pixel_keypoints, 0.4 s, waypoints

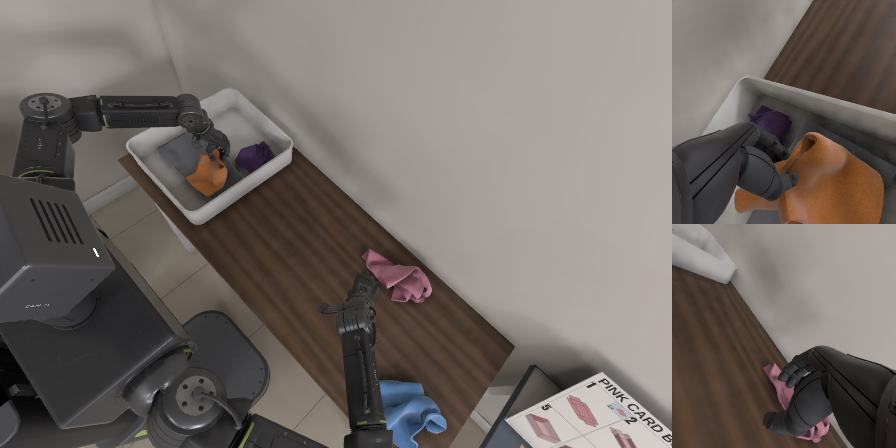R 54 177 933, -7 30 95, 37 -88 31, 40, tips 12 13 104, 18 65 105, 3 65 105, -11 65 102, -24 68 92. L -383 -210 1095, -42 53 73, -81 15 -57, 8, tips 15 -31 103, 18 -51 104, 4 -51 104, -10 -48 102, -23 -49 92. Base. Camera 1828, 13 -45 -89

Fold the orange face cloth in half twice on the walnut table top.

R525586500516609501521582499t500500500i500500500m500500500r500500500l500499499 L395368541384406538389406533t499490497i500506498m500502499r500500500l500500500 B500500500
